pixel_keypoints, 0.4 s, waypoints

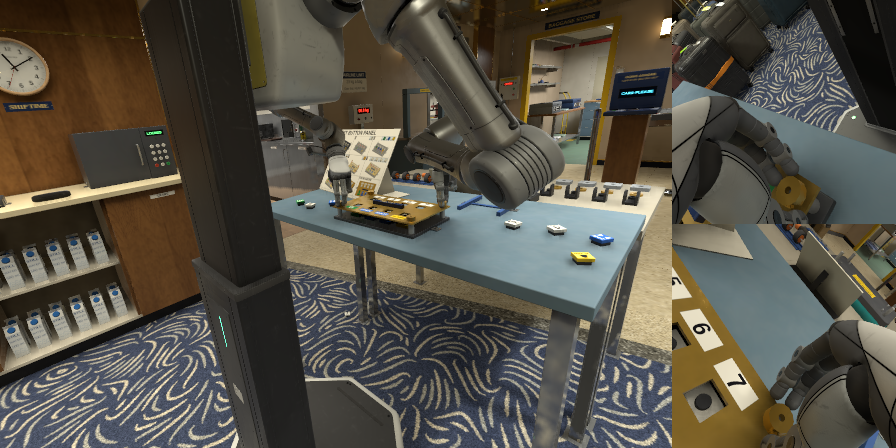R 322 -70 975, 11 94 31, 37 -33 87, 31, tips 15 27 134, 25 75 136, 7 74 135, -11 44 71. L 10 -81 1090, 9 94 34, -21 -32 93, 31, tips 15 -27 134, 26 -74 136, 6 -74 135, -11 -44 71. Base. Camera 1196, -9 -94 -33

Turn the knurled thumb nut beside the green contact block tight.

R605404498612467496597461502t500500500m500500500r500500500 L498410499496463485508463511t500500500r500500500 B500500500
